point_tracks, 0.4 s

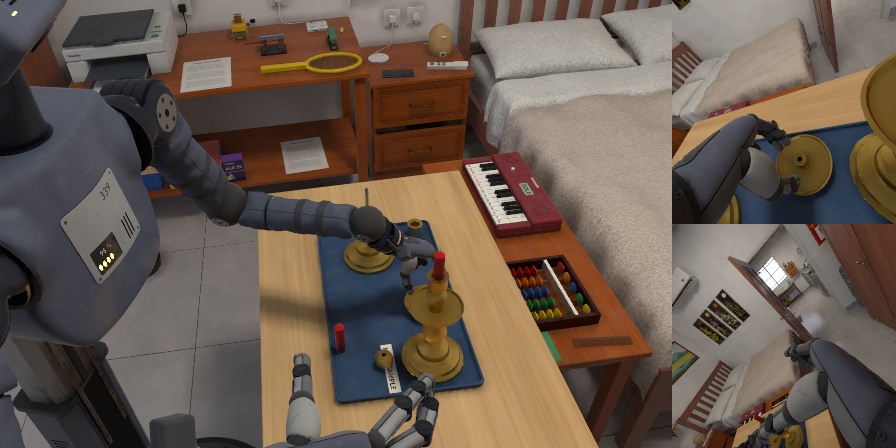R 24 141 528, 28 -48 83, 96 14 -24, 96, tips 15 -12 123, 21 106 124, 4 106 125, -13 107 122, -28 104 102. L 192 133 1268, 15 84 52, -88 35 -31, 43, tips 15 -18 124, 24 -76 125, 7 -76 125, -10 -40 66, -21 -39 59. Camera 1005, -6 -76 -64
0: (322.8, 488.7, 0.429)
1: (301.5, 363.5, 0.542)
2: (423.6, 389.3, 0.515)
3: (0.015, -0.012, 0.123)
4: (0.021, 0.106, 0.124)
5: (0.004, 0.106, 0.125)
6: (-0.013, 0.107, 0.122)
7: (-0.028, 0.104, 0.102)
10: (417.2, 238.2, 1.206)
11: (409.6, 288.6, 1.258)
12: (433.3, 277.6, 1.278)
13: (0.015, -0.018, 0.124)
14: (0.024, -0.076, 0.125)
15: (0.007, -0.076, 0.125)
16: (-0.010, -0.040, 0.066)
17: (-0.021, -0.039, 0.059)

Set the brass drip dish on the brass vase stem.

0: (321.3, 488.5, 0.428)
1: (300.6, 363.2, 0.542)
2: (422.6, 389.1, 0.514)
10: (423.5, 240.2, 1.202)
11: (413.8, 289.7, 1.258)
12: (437.8, 279.2, 1.277)
